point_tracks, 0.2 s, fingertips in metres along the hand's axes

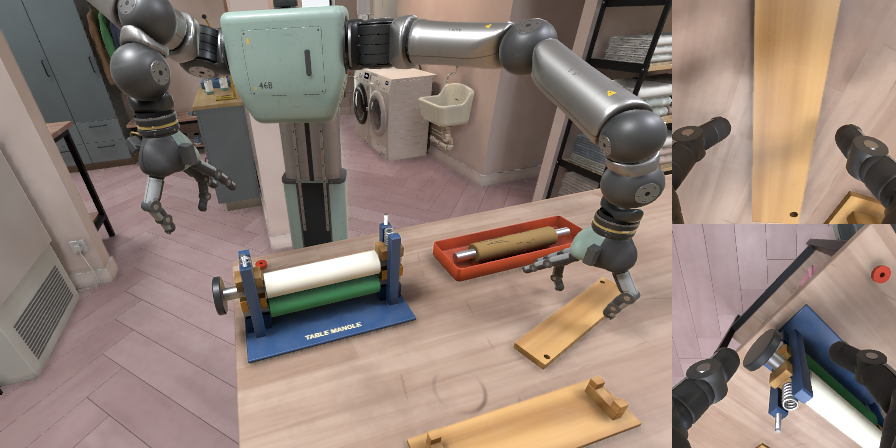R -268 -19 627, 5 85 52, 42 -49 76, 60, tips 0 -40 145, 23 101 131, 0 38 146, -23 102 129. L 468 137 662, 5 86 52, 54 41 -74, 71, tips 0 45 145, 23 -102 130, 0 -44 146, -23 -103 129. Base. Camera 544, -5 -85 -52
0: (164.6, 147.4, 0.565)
1: (167.4, 223.2, 0.597)
2: (201.1, 202.1, 0.658)
3 thumb: (0.000, -0.040, 0.145)
4 index: (0.023, 0.101, 0.131)
5 middle: (0.000, 0.038, 0.146)
6 ring: (-0.023, 0.102, 0.129)
10: (605.2, 243.0, 0.600)
11: (610.2, 309.8, 0.629)
12: (559.1, 282.7, 0.696)
13 thumb: (0.000, 0.045, 0.145)
14 index: (0.023, -0.102, 0.130)
15 middle: (0.000, -0.044, 0.146)
16 ring: (-0.023, -0.103, 0.129)
base: (0.000, 0.000, 0.000)

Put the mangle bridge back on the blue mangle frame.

0: (164.8, 147.5, 0.565)
1: (167.4, 223.3, 0.597)
2: (201.2, 202.0, 0.658)
4 index: (0.023, 0.103, 0.129)
10: (603.1, 248.1, 0.606)
11: (608.6, 314.1, 0.635)
12: (557.8, 286.8, 0.702)
14 index: (0.023, -0.103, 0.130)
16 ring: (-0.023, -0.102, 0.129)
